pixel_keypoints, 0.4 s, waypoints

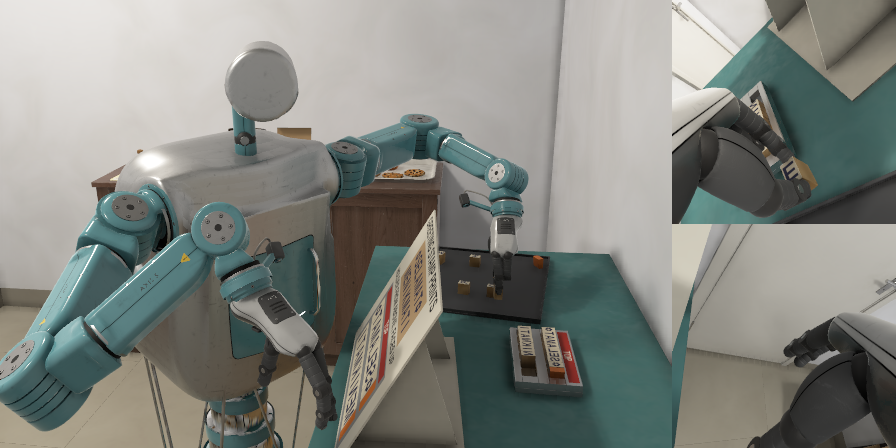R -52 213 847, 3 95 32, 71 21 -68, 96, tips 15 -12 123, 21 106 124, 4 106 125. L 328 122 1371, 2 94 33, 13 -33 94, 9, tips 16 -31 124, 16 -64 125, 7 -45 63. Base. Camera 650, -3 -95 -32

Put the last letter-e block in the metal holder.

R453623500 L674525447672609445668615453t502485496i501513496m500500500
